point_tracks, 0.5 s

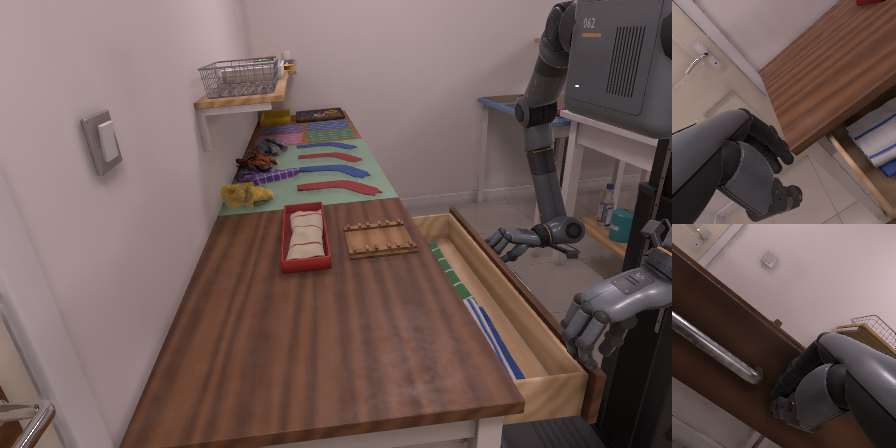R 426 103 1192, -64 72 26, -76 -57 -31, 0, tips 17 39 123, 24 51 124, 6 46 122, -13 51 120. L 372 178 633, -1 92 40, 100 -2 8, 25, tips 17 -26 123, 25 -67 124, 6 -68 125, -14 -68 121. Base. Camera 1325, -8 -91 -41
0: (524.4, 229.1, 1.160)
1: (493.6, 262.6, 1.195)
2: (488.8, 258.7, 1.189)
3: (0.017, 0.039, 0.123)
4: (0.024, 0.051, 0.124)
5: (0.006, 0.046, 0.122)
6: (-0.013, 0.051, 0.120)
10: (613.5, 274.0, 0.585)
11: (606.2, 345.3, 0.635)
12: (576.9, 346.7, 0.631)
13: (0.017, -0.026, 0.123)
14: (0.025, -0.067, 0.124)
15: (0.006, -0.068, 0.125)
16: (-0.014, -0.068, 0.121)
base: (0.000, 0.000, 0.000)

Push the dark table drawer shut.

0: (507.6, 233.1, 1.162)
1: (476.3, 265.7, 1.195)
2: (471.6, 261.6, 1.189)
3: (0.017, 0.043, 0.122)
4: (0.024, 0.049, 0.124)
5: (0.006, 0.050, 0.124)
6: (-0.013, 0.052, 0.120)
10: (612.0, 274.3, 0.586)
11: (605.0, 345.5, 0.635)
12: (575.7, 347.0, 0.632)
13: (0.017, -0.027, 0.123)
14: (0.026, -0.067, 0.124)
16: (-0.015, -0.068, 0.121)
